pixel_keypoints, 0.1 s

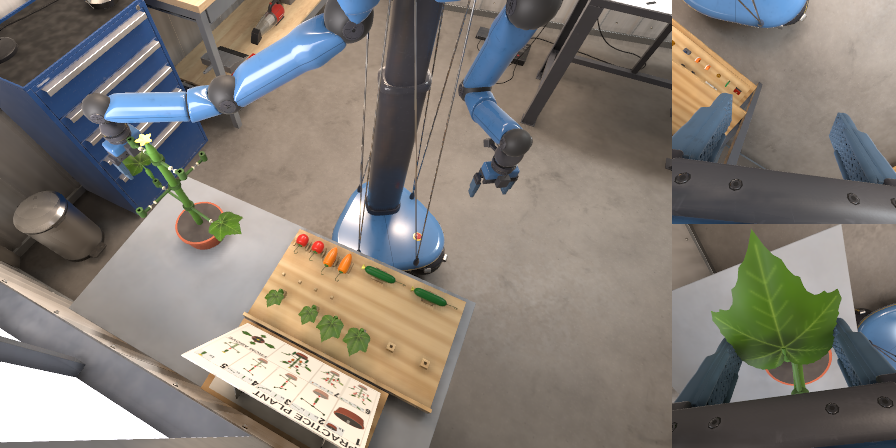R -596 -183 1141, 1 49 87, 58 -72 39, 86. L 485 -107 1192, 2 49 87, 100 -9 3, 94. Base. Camera 1158, -2 -49 -87

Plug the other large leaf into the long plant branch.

R286370502294426503318396500 L663413500 B500500500
